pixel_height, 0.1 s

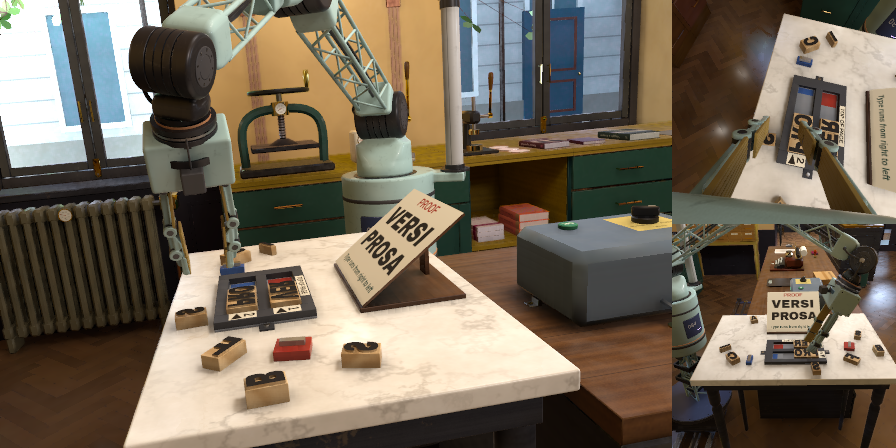R -239 243 892, -10 89 45, 97 -1 24, 59. Base. Camera 356, -2 23 97, 100 8 0

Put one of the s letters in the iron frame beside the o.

R187267098491498499500 B500500500
